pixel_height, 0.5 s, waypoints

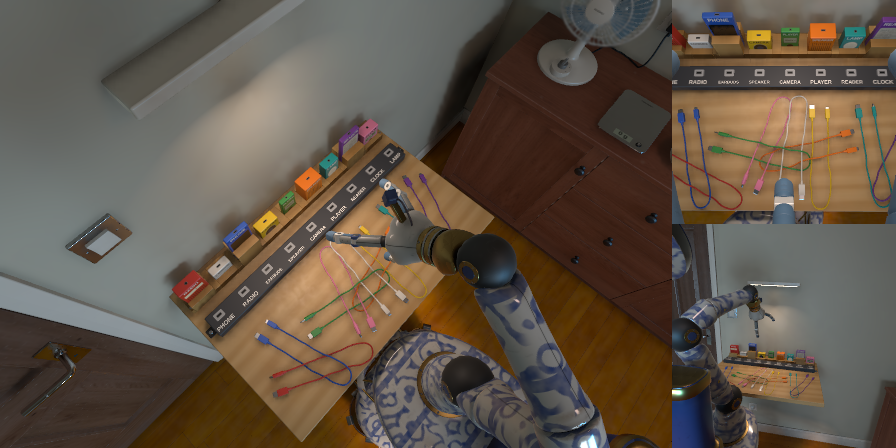R 66 677 280, -53 69 49, 84 37 39, 142, tips 0 -82 147, 71 41 147, -71 41 147. Base. Camera 1052, 0 92 39, 100 0 0

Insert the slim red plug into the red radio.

R369227366m500500500 B500500500
